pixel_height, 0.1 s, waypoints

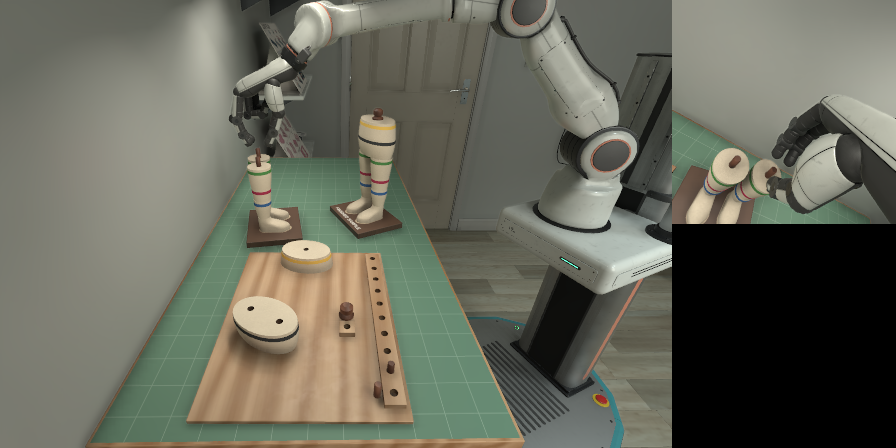R -192 243 850, -8 100 0, -100 -7 5, 26, tips 21 43 177, 34 90 178, 9 90 178, -14 57 94, -30 55 84. Base. Camera 492, 0 50 87, 100 -1 0

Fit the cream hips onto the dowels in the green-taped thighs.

R257133261500498499501t500500500i500500500m500500500r500500500l500501499 B500499500
